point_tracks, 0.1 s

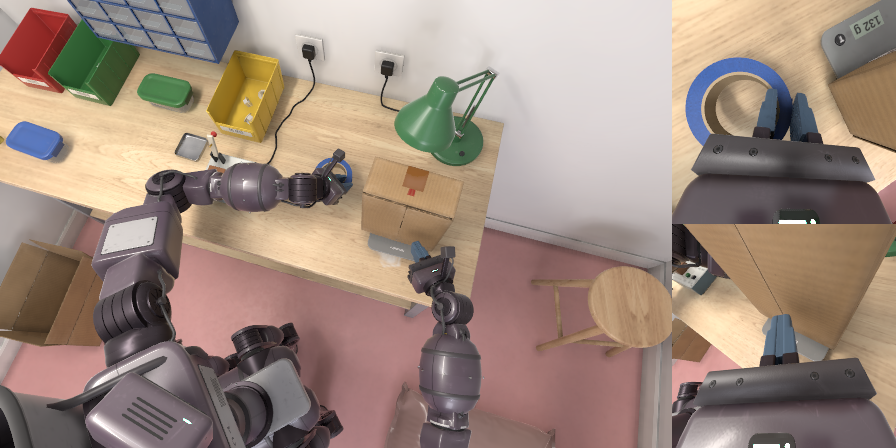R 199 64 962, -32 -70 64, 94 -29 16, 0. L 21 -114 1116, 60 -15 78, 57 76 -30, 20. Camera 1090, -5 -32 -95
0: (439.6, 288.4, 0.886)
1: (412.0, 250.3, 0.961)
2: (419.4, 247.9, 0.964)
10: (315.3, 186.1, 1.022)
11: (346.4, 188.2, 1.110)
12: (338.4, 178.0, 1.121)

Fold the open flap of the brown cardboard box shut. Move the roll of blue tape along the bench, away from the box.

0: (440.9, 288.9, 0.887)
1: (413.2, 250.5, 0.961)
2: (420.6, 248.1, 0.964)
10: (315.4, 185.0, 1.023)
11: (344.5, 184.6, 1.114)
12: (340.2, 179.2, 1.120)
